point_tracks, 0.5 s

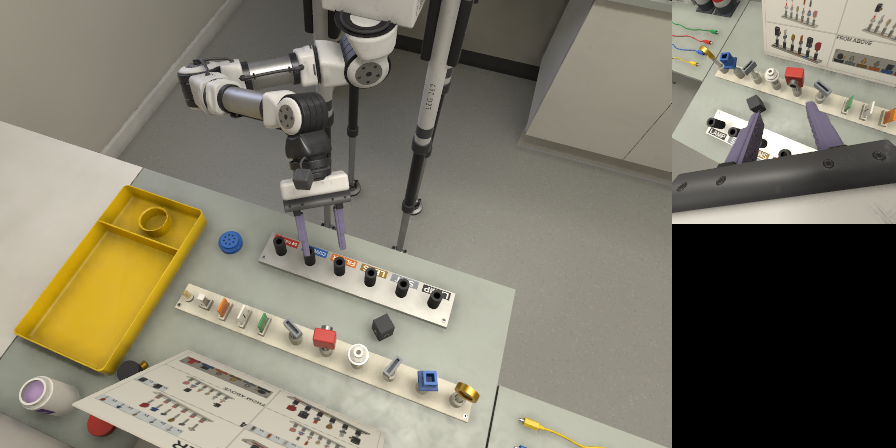R -21 37 769, 15 95 26, -98 17 -8, 52. Base. Camera 903, -1 -50 -86
0: (311.9, 176.3, 0.737)
1: (343.2, 240.5, 0.772)
2: (302.4, 247.7, 0.766)
base: (0.000, 0.000, 0.000)

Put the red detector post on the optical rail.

0: (288.4, 211.3, 0.733)
1: (335.1, 260.9, 0.781)
2: (300.0, 281.8, 0.762)
